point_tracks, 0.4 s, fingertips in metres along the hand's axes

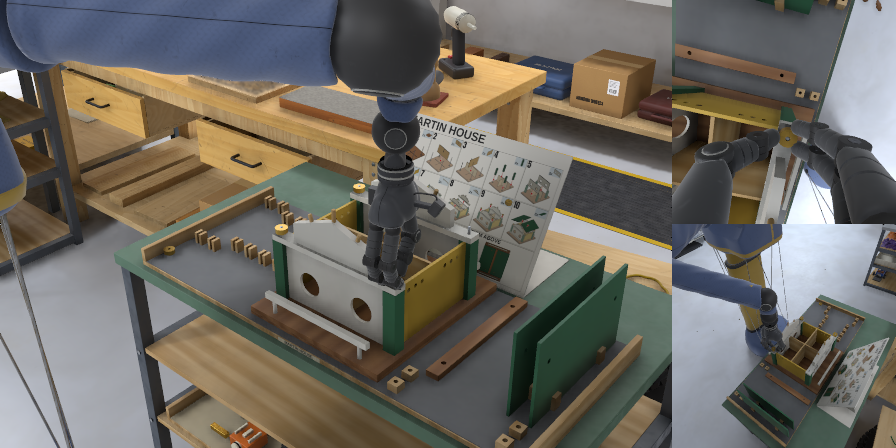R 104 82 1435, 3 88 48, -54 42 -73, 14, tips 0 -17 175, 15 18 177, -15 21 178. Base. Camera 968, -3 -87 -49
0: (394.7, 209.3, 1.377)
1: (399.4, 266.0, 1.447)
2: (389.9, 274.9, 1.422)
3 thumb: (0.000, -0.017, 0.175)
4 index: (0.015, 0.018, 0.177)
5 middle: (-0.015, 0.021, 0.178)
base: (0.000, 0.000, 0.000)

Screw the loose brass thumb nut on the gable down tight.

0: (396.4, 209.8, 1.375)
1: (404.6, 269.4, 1.436)
2: (386.6, 272.7, 1.428)
3 thumb: (0.000, -0.018, 0.175)
4 index: (0.015, 0.020, 0.177)
5 middle: (-0.015, 0.022, 0.177)
